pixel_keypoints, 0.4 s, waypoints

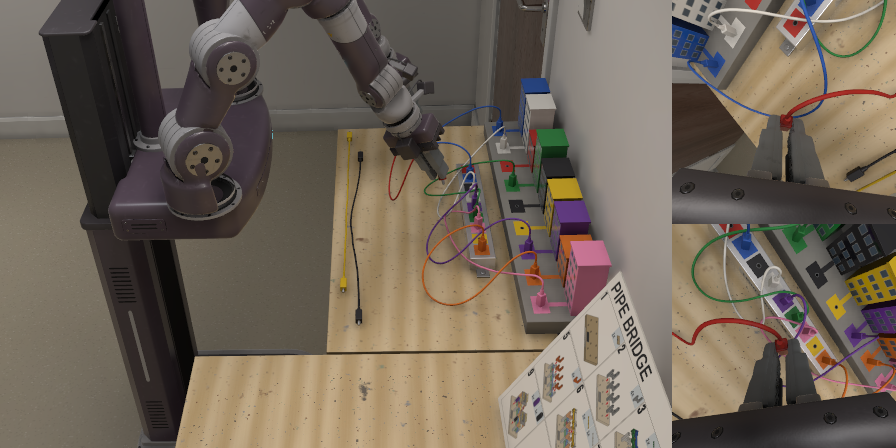R 192 -102 1610, 52 63 58, 78 -8 -62, 11. L 162 -242 1815, 51 62 60, -74 67 -7, 11. Base. Camera 1049, -5 -79 -61

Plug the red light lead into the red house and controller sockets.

R624315531643359542652360547 L579257488605333470612325472
